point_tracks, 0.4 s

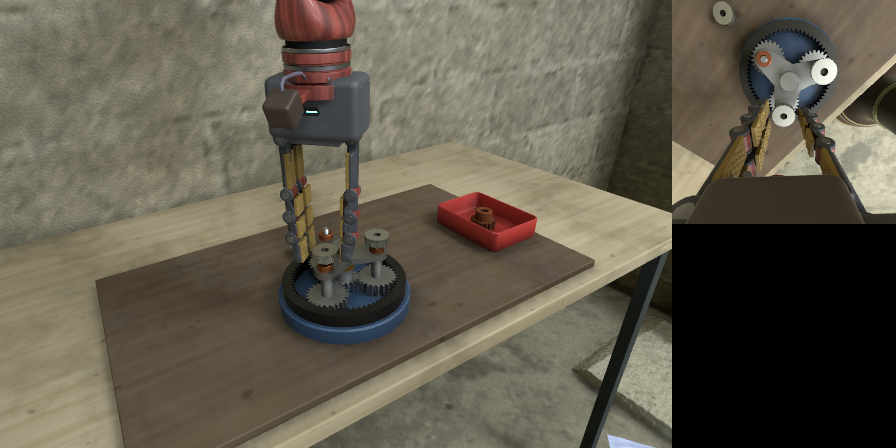R -13 18 492, 3 88 47, 96 11 -26, 37. Base. Camera 367, -3 -89 -46
0: (319.3, 134.6, 0.436)
1: (300.0, 236.0, 0.499)
2: (348.5, 242.0, 0.484)
base: (0.000, 0.000, 0.000)

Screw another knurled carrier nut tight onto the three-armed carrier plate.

0: (319.1, 134.7, 0.436)
1: (302.4, 247.4, 0.477)
2: (343.9, 231.3, 0.507)
